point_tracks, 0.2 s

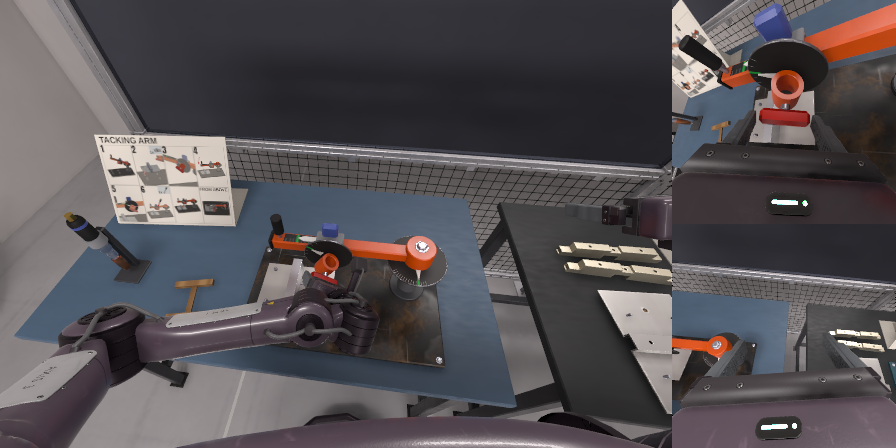R 429 -27 427, 6 -15 99, 99 -9 -7, 110. L -29 136 644, -28 -14 95, 86 40 32, 79. Base. Head -5 50. Camera 767, 0 -64 -77
0: (715.0, 215.4, 0.309)
1: (569.7, 209.4, 0.432)
2: (660.2, 201.8, 0.422)
10: (337.9, 303.2, 0.530)
11: (340.9, 288.9, 0.660)
12: (303.5, 274.5, 0.629)
base: (0.000, 0.000, 0.000)
head: (-0.092, 0.879)

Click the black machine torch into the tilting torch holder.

0: (715.2, 215.8, 0.309)
1: (569.8, 209.6, 0.432)
2: (660.4, 201.9, 0.422)
10: (335.7, 318.6, 0.497)
11: (342.1, 300.6, 0.630)
12: (294.2, 284.5, 0.590)
